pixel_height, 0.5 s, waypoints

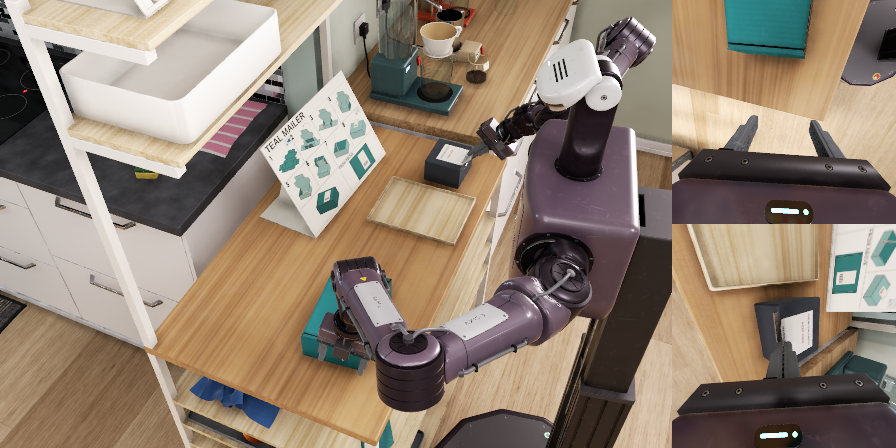R 339 1275 1581, -58 75 30, -67 -66 35, 0. L -45 1203 825, -17 98 6, 93 18 -33, 74. Base. Camera 1374, -3 70 72, 100 5 0

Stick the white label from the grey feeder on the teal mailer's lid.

R470139144498500498501 L341360172 B500500499
